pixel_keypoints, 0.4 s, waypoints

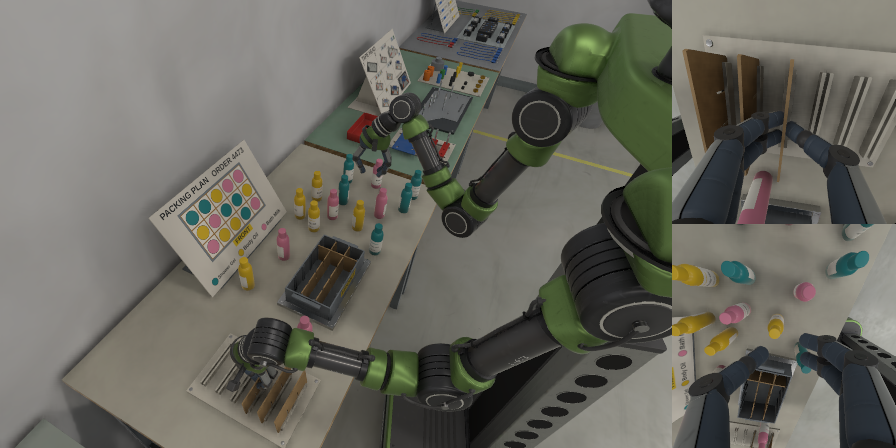R 111 -171 1253, -4 70 71, 99 11 -5, 34, tips 0 -26 145, 12 25 147, -12 25 147. L -184 372 955, 3 73 69, -90 -28 34, 0, tips 0 8 145, 12 -7 147, -12 -7 146. Base. Camera 1018, 4 -70 -71

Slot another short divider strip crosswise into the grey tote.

R538369500525416501543419500t500500500i500501500m500501500 L413685482419720484425726484t500487493i500511495m500509495 B500501501
